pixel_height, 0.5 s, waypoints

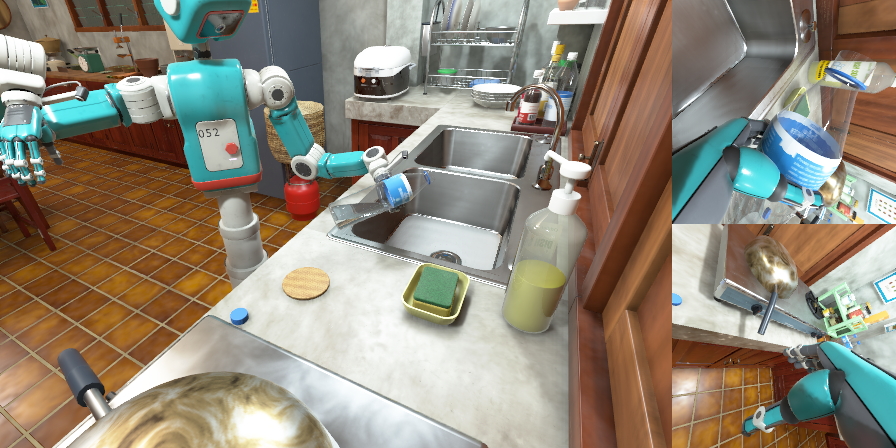R -437 189 489, 0 100 0, 27 0 -96, 63, tips 10 -8 81, 14 69 82, 3 70 83, -8 70 80, -19 69 68. L 114 350 693, -11 -38 -92, -36 -85 39, 59, tips 9 6 82, 14 -63 83, 2 -63 83, -8 -64 81, -19 -62 71. Camera 470, -2 52 85, 100 4 0

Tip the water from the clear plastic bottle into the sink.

R047168281500500500500 L393190116492499543485t501474502i500513501m501510499r500504500l501504501
